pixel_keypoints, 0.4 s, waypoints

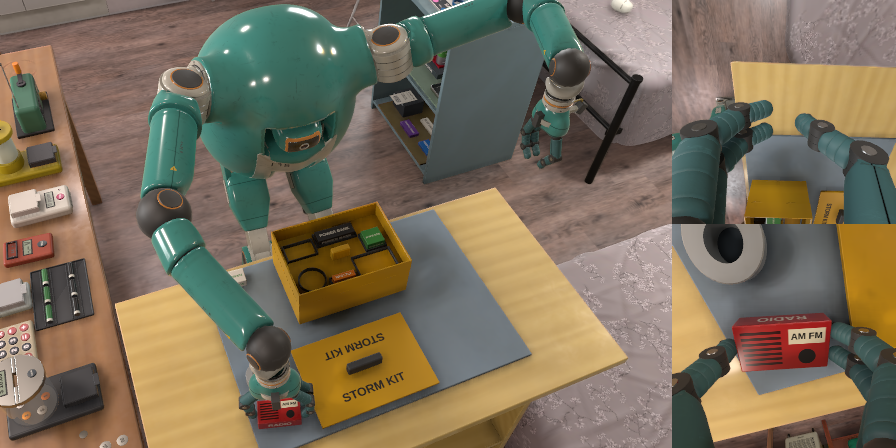R -107 350 1214, 0 64 77, 99 -10 8, 81, tips 0 -50 146, 12 48 147, -12 48 146. L 439 -147 1405, -2 64 76, 37 72 -59, 19, tips 0 19 145, 12 -18 146, -12 -17 147. Base. Camera 1893, 3 -64 -76

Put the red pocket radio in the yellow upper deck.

R438730498421776499464769498t500520498i500485499m500484499 L714335500705409498693389501t500499500i500500500m500501500 B500500500
